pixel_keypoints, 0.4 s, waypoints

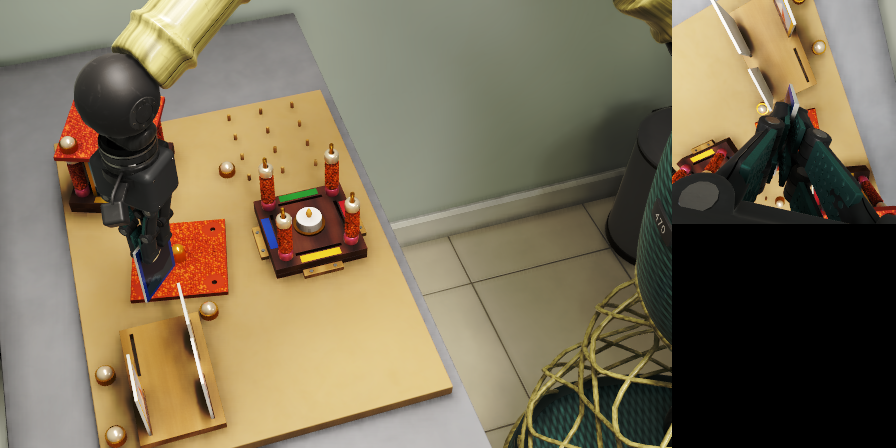R -227 18 1112, -1 65 76, -91 -32 27, 3. Camera 1077, 0 -65 -76

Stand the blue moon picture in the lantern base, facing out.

R344339517358453513356437518
